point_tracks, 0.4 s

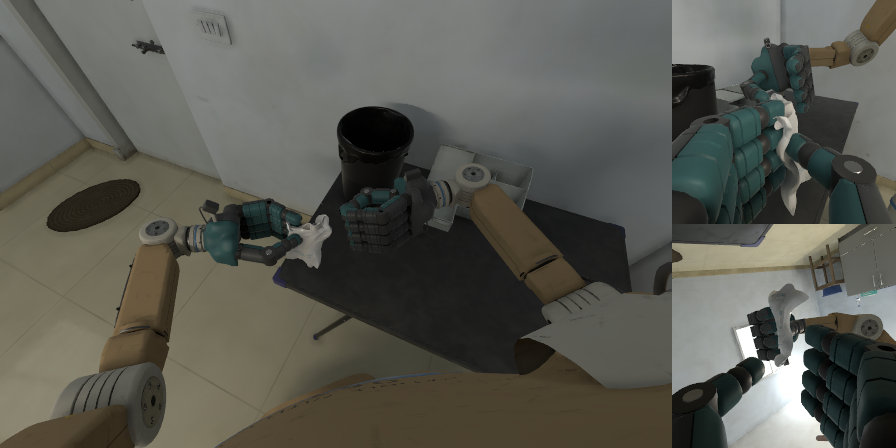R 40 -11 649, -96 28 0, 18 61 -77, 44, tips 0 -36 180, 43 33 183, 14 33 183, -14 33 183, -43 33 183. L -102 24 658, 99 -4 13, 11 79 -60, 0, tips 0 14 180, 43 -10 184, 14 -10 184, -14 -10 184, -43 -10 184. Camera 1488, 0 -59 -81
0: (405.5, 202.8, 0.649)
1: (350.1, 209.7, 0.674)
2: (356.7, 227.0, 0.625)
3: (0.000, -0.036, 0.180)
4: (0.043, 0.033, 0.183)
5: (0.014, 0.033, 0.183)
6: (-0.014, 0.033, 0.183)
7: (-0.043, 0.033, 0.183)
10: (233.7, 236.0, 0.643)
11: (289.4, 237.4, 0.652)
12: (289.3, 230.1, 0.664)
13: (0.000, 0.014, 0.180)
14: (0.043, -0.010, 0.184)
15: (0.014, -0.010, 0.184)
16: (-0.014, -0.010, 0.184)
17: (-0.043, -0.010, 0.184)

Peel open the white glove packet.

0: (406.3, 190.1, 0.611)
1: (350.5, 202.6, 0.657)
2: (356.2, 223.1, 0.613)
3: (0.000, -0.037, 0.180)
10: (231.9, 231.7, 0.629)
11: (288.7, 237.5, 0.650)
12: (288.6, 230.1, 0.662)
13: (0.000, 0.001, 0.175)
14: (0.043, -0.002, 0.181)
15: (0.014, -0.002, 0.181)
16: (-0.014, -0.002, 0.181)
17: (-0.043, -0.002, 0.181)
